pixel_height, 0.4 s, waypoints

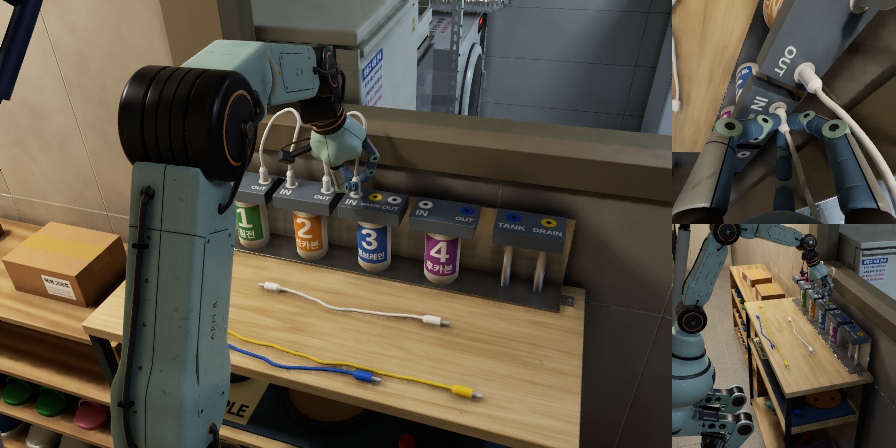R 5 536 912, 25 91 33, 27 -39 88, 9, tips 0 -12 144, 10 7 144, -12 7 145. Base. Camera 718, -3 57 82, 100 5 0

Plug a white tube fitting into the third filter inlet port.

R354180179498500501498t500496501i502501501m500501500 B500500500
